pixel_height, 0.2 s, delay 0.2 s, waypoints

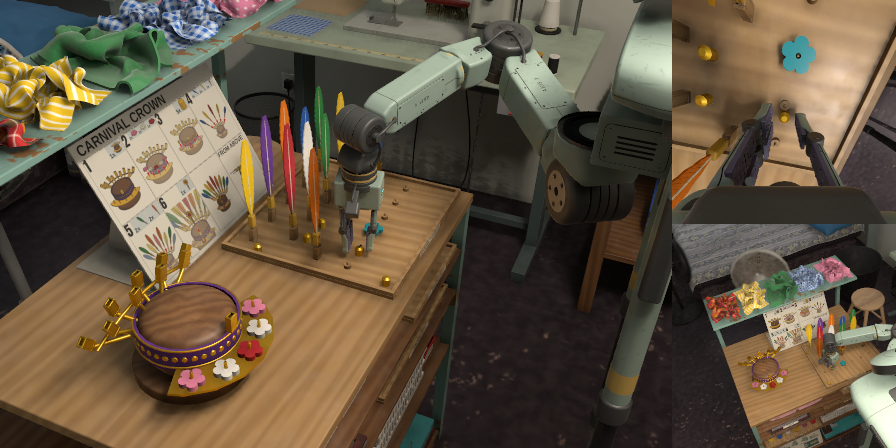R 50 831 1190, 2 100 8, 98 0 -20, 29. Base. Camera 874, 0 56 83, 100 -1 0

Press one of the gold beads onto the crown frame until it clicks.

R358243033499499500494 B500500500
